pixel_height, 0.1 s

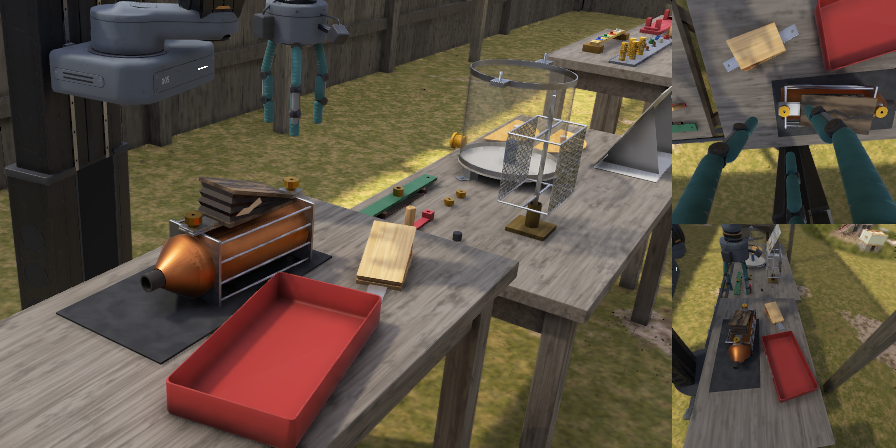R -47 386 1301, 2 100 1, 7 1 -100, 82. Base. Camera 638, 3 40 91, 100 -6 0

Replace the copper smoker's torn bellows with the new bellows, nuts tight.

R291140213499489501465 B500500500
